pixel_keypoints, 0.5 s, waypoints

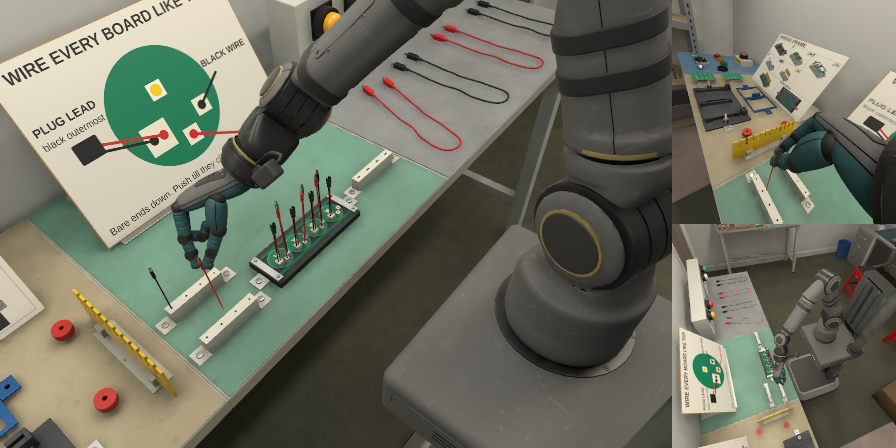R -157 42 624, -4 95 31, -99 -9 13, 0, tips 12 34 105, 14 48 106, 6 37 59. Base. Camera 635, -4 -68 -73

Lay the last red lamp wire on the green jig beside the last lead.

R486287664487422649473420648t501505499i501494498m500500501 B500500500
